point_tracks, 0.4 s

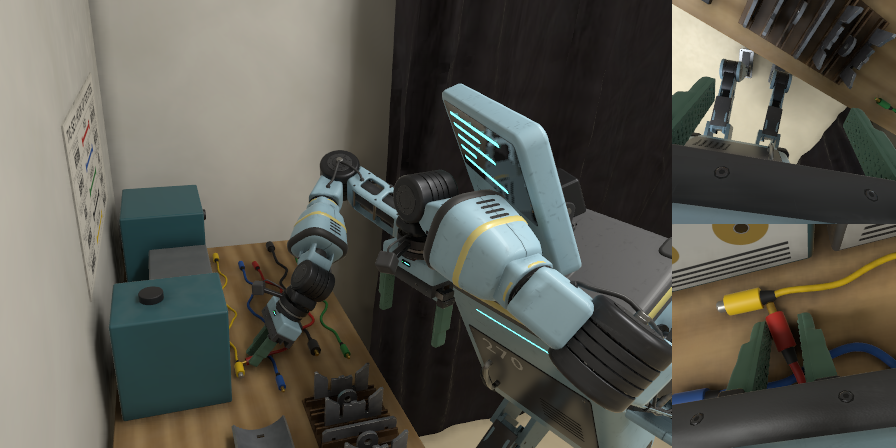R -175 281 1167, -61 78 15, -30 -40 86, 25. L 119 150 863, -4 91 41, -59 -35 73, 110. Base. Camera 1615, 4 -91 -41
0: (286.7, 311.9, 1.148)
1: (255.1, 360.6, 1.147)
2: (251.5, 347.9, 1.186)
10: (418.0, 250.2, 0.814)
11: (383.4, 299.1, 0.911)
12: (439.8, 338.6, 0.816)
base: (0.000, 0.000, 0.000)

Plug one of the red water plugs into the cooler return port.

0: (288.9, 311.8, 1.150)
1: (257.4, 360.5, 1.149)
2: (253.8, 347.7, 1.188)
10: (417.9, 250.3, 0.814)
11: (383.3, 299.2, 0.911)
12: (439.8, 338.8, 0.816)
